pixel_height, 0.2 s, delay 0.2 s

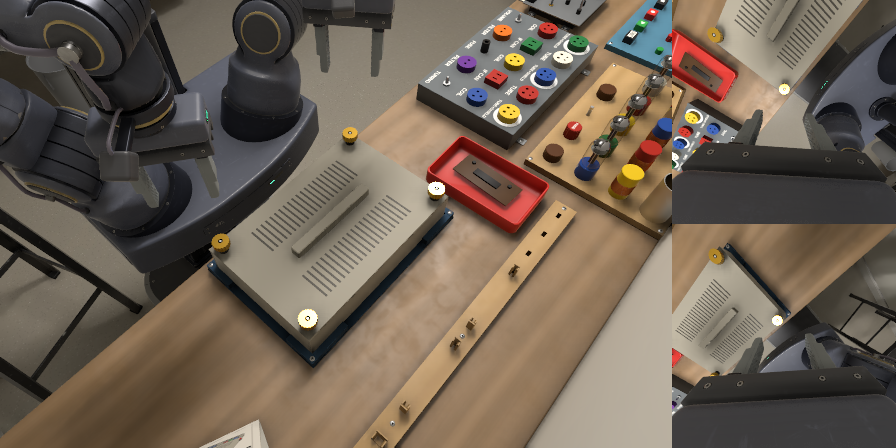R -195 440 338, 0 100 0, -98 0 -18, 60. L 5 440 556, 0 100 -1, -99 0 17, 60. Base. Camera 639, -3 84 55, 100 3 0

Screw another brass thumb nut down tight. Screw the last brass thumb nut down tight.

R177185209500485500500 L349055209501445500500 B500500500
